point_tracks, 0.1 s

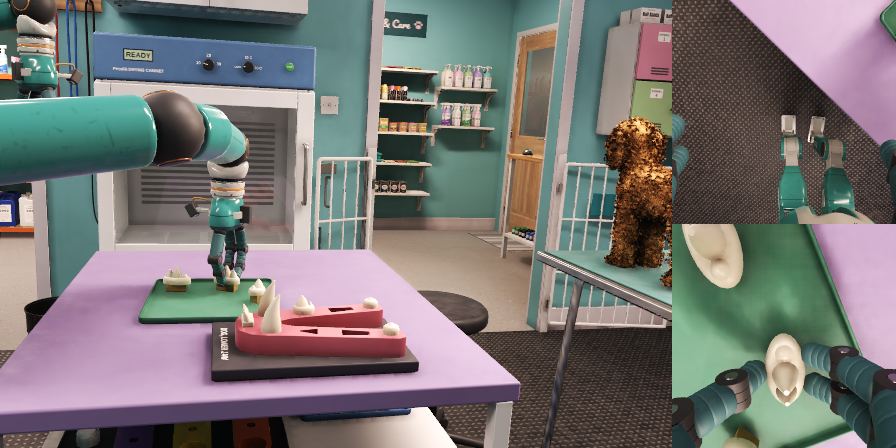R -203 94 1077, -5 98 19, 24 -17 96, 22, tips 0 -20 145, 12 19 147, -12 20 147. L -538 -155 1063, -4 98 18, 78 15 -60, 126, tips 0 75 145, 12 -74 147, -12 -74 147. Camera 332, 4 -98 -18
0: (226.3, 209.7, 1.055)
1: (220.3, 276.6, 1.057)
2: (229.9, 270.9, 1.097)
3: (0.000, -0.020, 0.145)
4: (0.012, 0.019, 0.147)
5: (-0.012, 0.020, 0.147)
10: (36.6, 70.3, 1.041)
11: (59.9, 140.5, 1.019)
12: (21.6, 135.8, 1.107)
13: (0.000, 0.075, 0.145)
14: (0.012, -0.074, 0.147)
15: (-0.012, -0.074, 0.147)

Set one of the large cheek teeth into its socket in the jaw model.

0: (226.9, 205.0, 1.051)
1: (222.7, 270.9, 1.062)
2: (228.7, 267.6, 1.086)
3: (0.000, -0.006, 0.140)
4: (0.012, 0.011, 0.144)
5: (-0.012, 0.010, 0.144)
10: (36.6, 70.3, 1.041)
11: (59.9, 140.4, 1.019)
12: (21.7, 135.8, 1.107)
